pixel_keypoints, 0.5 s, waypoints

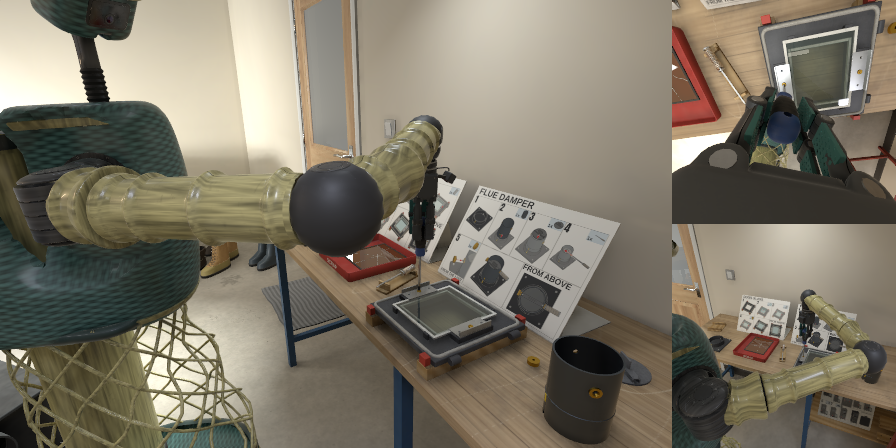R 211 14 937, 5 94 34, -1 34 -94, 31. Base. Camera 568, -6 -94 -33

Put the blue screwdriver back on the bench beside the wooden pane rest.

R610424449607491457606501470 B500500500
